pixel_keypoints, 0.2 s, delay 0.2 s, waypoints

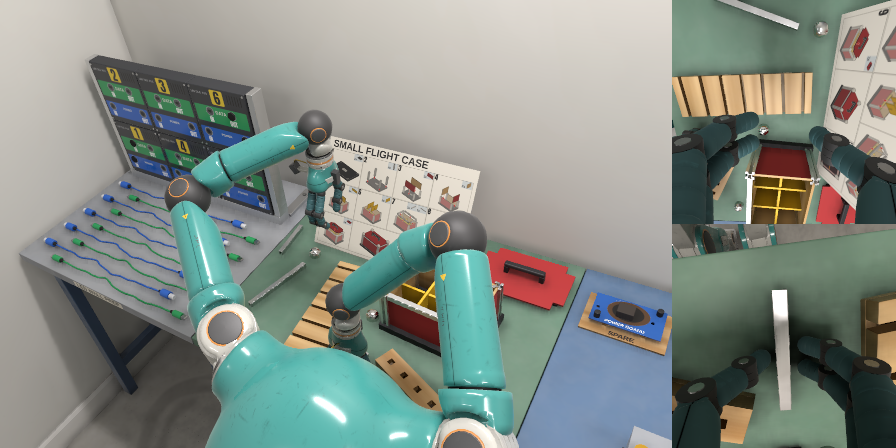R 34 324 1324, 8 73 68, -81 -35 48, 24, tips 0 -21 146, 12 20 147, -12 20 147. L -16 -23 1379, 12 75 65, 53 -60 60, 44, tips 0 31 145, 12 -30 147, -12 -30 147. Base. Camera 1124, -12 -75 -65

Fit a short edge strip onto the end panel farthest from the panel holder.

R510667500520721502508710498t500505500i500495500m500495500 L485421500501471502484498499t500500500i500500500m500500500 B500500500
